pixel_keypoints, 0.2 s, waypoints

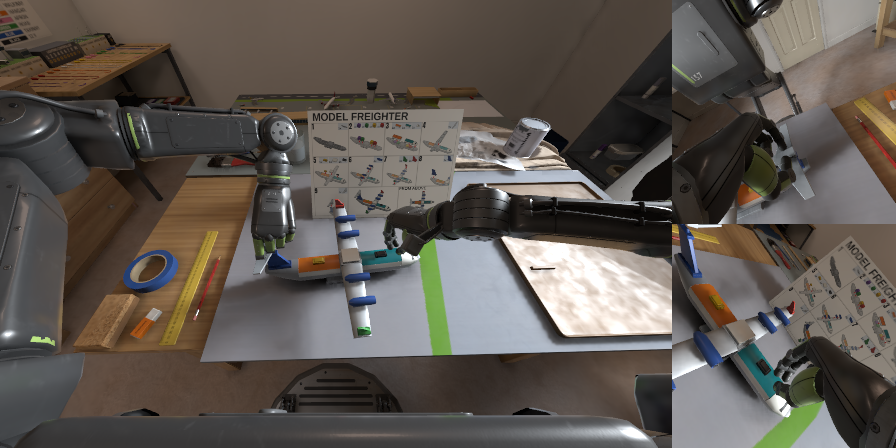R 141 53 521, 1 66 75, -50 -65 57, 5, tips 15 37 124, 24 56 125, 6 56 125, -10 41 66, -21 39 59. L -146 50 469, -19 68 71, -14 -74 66, 3, tips 19 -34 107, 20 -58 109, 6 -45 63, -10 -42 56, -22 -42 51. Base. Head 0 49. Camera 533, 0 -65 -76

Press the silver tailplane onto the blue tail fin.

R571479503t500501500i499500500m500500500r500500500l500499500 L427472501430530497429540506t501491495i501509495m500500501r501501501l501501500 B500501500
